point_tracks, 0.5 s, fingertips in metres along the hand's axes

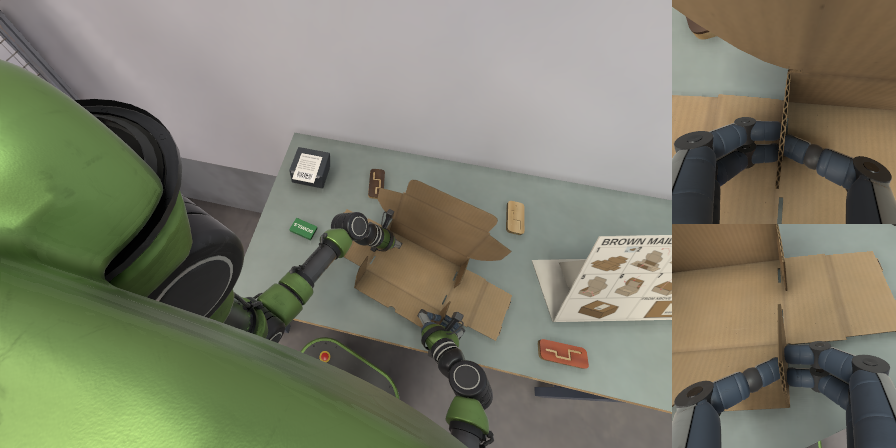R 289 258 846, 34 -16 92, 86 46 -24, 0, tips 0 -7 128, 12 7 130, -12 7 130. L 158 38 986, 28 -1 96, 85 47 -24, 0, tips 0 5 126, 12 -9 129, -12 -9 130. Base. Camera 926, 0 -47 -89
0: (438.6, 339.1, 0.735)
1: (436.7, 314.8, 0.849)
2: (443.5, 318.6, 0.844)
3 thumb: (0.000, -0.007, 0.128)
4 index: (0.012, 0.007, 0.130)
5 middle: (-0.012, 0.007, 0.130)
10: (378.7, 236.8, 0.871)
11: (386.9, 236.3, 0.984)
12: (381.3, 233.3, 0.988)
13 thumb: (0.000, 0.005, 0.126)
14 index: (0.012, -0.009, 0.129)
15 middle: (-0.012, -0.009, 0.130)
base: (0.000, 0.000, 0.000)

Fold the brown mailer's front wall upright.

0: (455.5, 305.1, 0.740)
1: (442.1, 302.4, 0.858)
2: (448.9, 306.2, 0.853)
3 thumb: (0.000, 0.010, 0.115)
4 index: (0.012, -0.008, 0.122)
5 middle: (-0.012, -0.007, 0.120)
10: (378.0, 238.2, 0.880)
11: (386.0, 238.3, 0.993)
12: (380.6, 235.3, 0.998)
13 thumb: (0.000, -0.011, 0.115)
14 index: (0.012, 0.007, 0.121)
15 middle: (-0.012, 0.005, 0.121)
